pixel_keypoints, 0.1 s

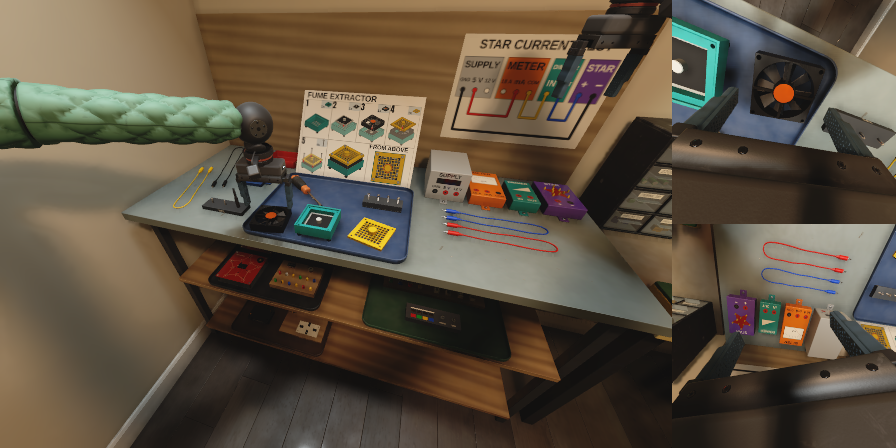R 515 -274 528, 0 79 62, -99 7 -8, 110. L -184 -60 699, 0 78 62, -99 -8 10, 110. Camera 1260, 0 -78 -62

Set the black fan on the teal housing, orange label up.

R787188500776299500718301500 L424408506409466505455471506
